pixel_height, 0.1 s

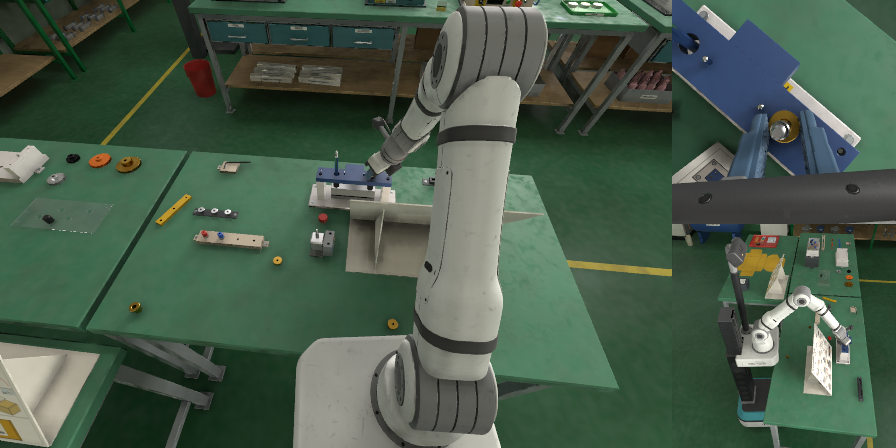R 113 631 663, -28 89 35, 77 0 63, 25. Base. Head -2 53. Camera 764, 0 80 60, 100 0 0

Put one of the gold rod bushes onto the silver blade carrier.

R372172132500500500510 B500500500 E501500
